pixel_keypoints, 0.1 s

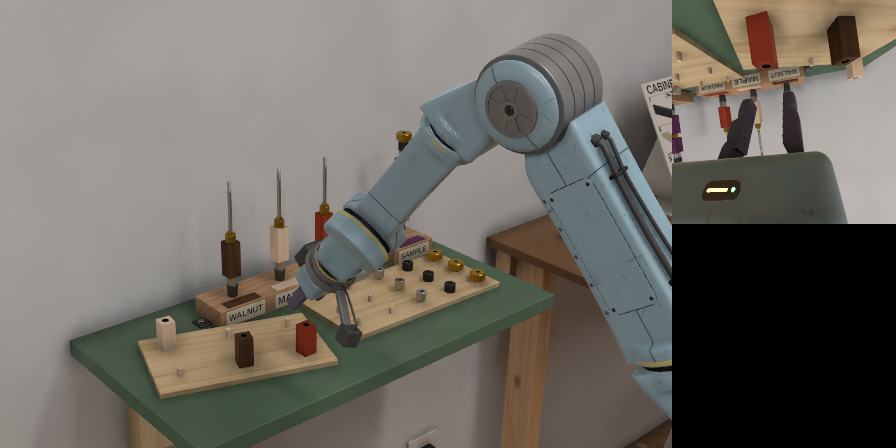R -51 104 1362, -45 49 75, -75 26 -61, 33. Base. Camera 1598, 1 -92 -39

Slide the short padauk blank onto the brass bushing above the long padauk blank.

R503555499479608499449625499 B500500500
